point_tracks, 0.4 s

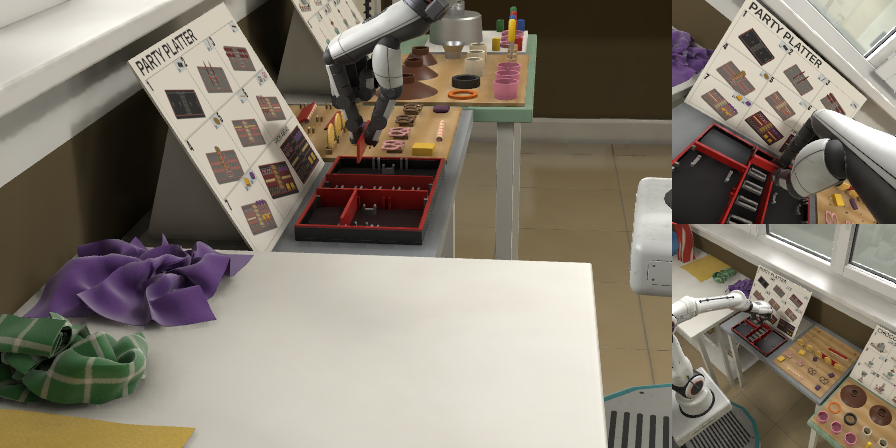R 36 -132 1560, -1 92 38, -96 -12 25, 0, tips 21 52 177, 24 72 178, 9 64 89, -14 61 80, -31 59 72. Base. Camera 1266, -4 -93 -35
0: (361.8, 47.9, 1.514)
1: (366.7, 131.2, 1.558)
2: (353.2, 129.9, 1.563)
3: (0.021, 0.052, 0.177)
4: (0.024, 0.072, 0.178)
5: (0.009, 0.064, 0.089)
6: (-0.014, 0.061, 0.080)
7: (-0.031, 0.059, 0.072)
base: (0.000, 0.000, 0.000)

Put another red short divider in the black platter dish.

0: (374.1, 74.0, 1.433)
1: (379.0, 161.3, 1.476)
2: (364.8, 159.8, 1.481)
3: (0.025, 0.067, 0.172)
4: (0.025, 0.064, 0.175)
5: (0.009, 0.063, 0.089)
6: (-0.014, 0.061, 0.079)
7: (-0.030, 0.058, 0.073)
